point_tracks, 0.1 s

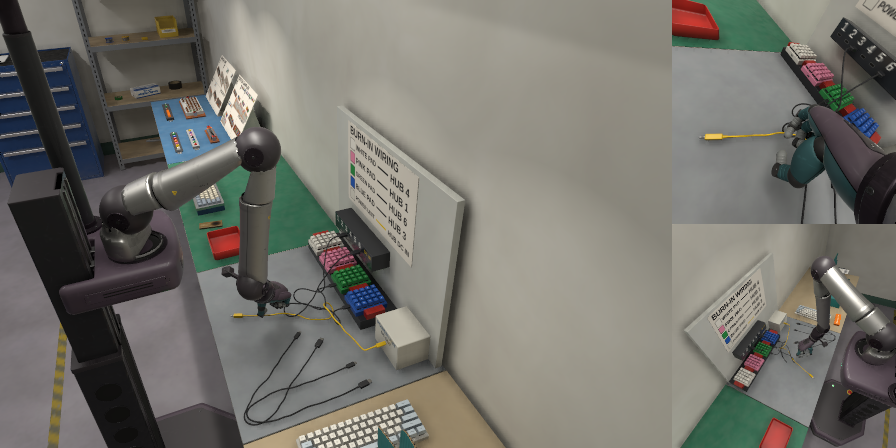R -196 250 1412, -15 77 62, 49 -48 73, 11, tips 17 29 106, 18 65 108, 6 43 74, -10 40 66, -21 39 60. Base. Camera 1838, -2 -84 -54
0: (270.9, 279.8, 1.338)
1: (264.8, 311.8, 1.401)
2: (271.1, 305.4, 1.423)
3: (0.017, 0.029, 0.106)
4: (0.018, 0.065, 0.108)
5: (0.006, 0.043, 0.074)
6: (-0.010, 0.040, 0.066)
7: (-0.021, 0.039, 0.060)
base: (0.000, 0.000, 0.000)

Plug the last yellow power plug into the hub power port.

0: (261.5, 277.5, 1.363)
1: (255.0, 310.6, 1.419)
2: (258.7, 303.5, 1.444)
4: (0.017, 0.065, 0.108)
5: (0.006, 0.044, 0.075)
7: (-0.022, 0.040, 0.059)
